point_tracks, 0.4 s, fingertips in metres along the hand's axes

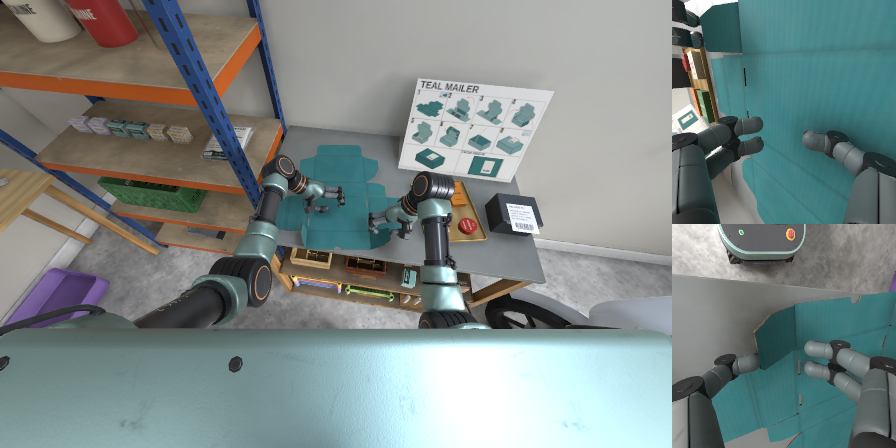R 145 23 734, -33 46 83, -94 -20 -27, 43, tips 0 -32 129, 12 28 131, -12 28 131. L -4 -58 796, 66 37 65, -75 32 58, 37, tips 0 26 126, 12 -28 131, -12 -28 130. Base. Head 0 60. Camera 688, 0 -50 -86
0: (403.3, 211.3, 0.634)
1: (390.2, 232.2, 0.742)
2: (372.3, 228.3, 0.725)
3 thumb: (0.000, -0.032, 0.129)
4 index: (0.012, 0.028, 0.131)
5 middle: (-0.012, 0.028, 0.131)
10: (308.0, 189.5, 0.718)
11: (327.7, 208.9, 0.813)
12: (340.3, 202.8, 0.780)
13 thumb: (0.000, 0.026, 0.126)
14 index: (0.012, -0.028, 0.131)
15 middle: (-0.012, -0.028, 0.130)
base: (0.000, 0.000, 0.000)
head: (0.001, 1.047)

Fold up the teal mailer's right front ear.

0: (399.3, 208.3, 0.627)
1: (376.3, 228.4, 0.727)
2: (362.7, 222.9, 0.702)
3 thumb: (0.000, -0.024, 0.127)
10: (307.4, 194.7, 0.739)
11: (326.7, 213.9, 0.834)
12: (341.6, 206.1, 0.790)
13 thumb: (0.000, 0.042, 0.131)
14 index: (0.012, -0.028, 0.130)
